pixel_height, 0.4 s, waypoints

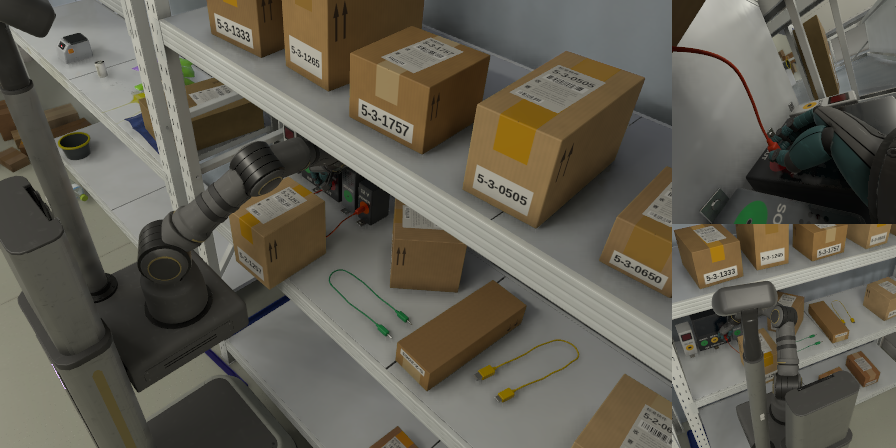R -31 972 1272, 21 95 22, -72 0 69, 6, tips 13 29 104, 21 48 106, 6 48 106. Base. Camera 1029, 0 66 75, 100 0 0

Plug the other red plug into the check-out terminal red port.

R324182065500500500504t500498500i501503500m500503500 B500500500
